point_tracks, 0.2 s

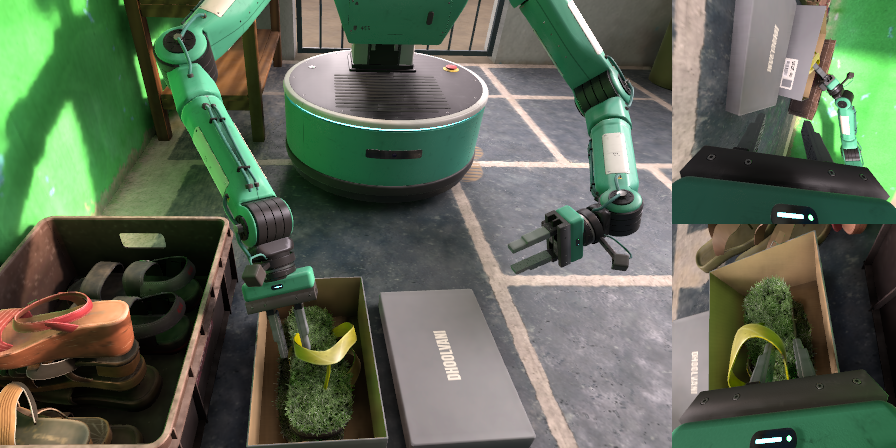R -67 199 714, 22 97 8, -97 22 2, 26. L 347 64 840, -91 41 4, -34 -70 -63, 52. Camera 709, 2 -79 -61
0: (276.2, 274.5, 0.704)
1: (307.4, 342.5, 0.714)
2: (279.6, 348.6, 0.715)
10: (575.0, 230.5, 0.835)
11: (514.9, 243.7, 0.817)
12: (518.0, 268.2, 0.863)

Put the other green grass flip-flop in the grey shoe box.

0: (273.4, 259.2, 0.696)
1: (305.0, 328.1, 0.706)
2: (276.9, 334.3, 0.707)
10: (575.0, 230.4, 0.835)
11: (514.9, 243.7, 0.817)
12: (518.0, 268.2, 0.863)
